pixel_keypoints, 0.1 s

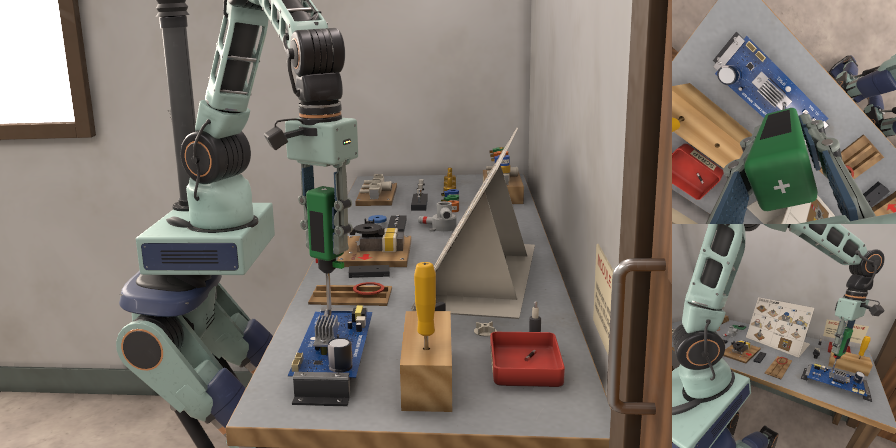R -15 19 1228, 4 96 28, -78 -14 61, 41. Base. Camera 556, -5 -96 -28

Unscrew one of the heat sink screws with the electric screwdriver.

R487411502503527504478519499 B500500500
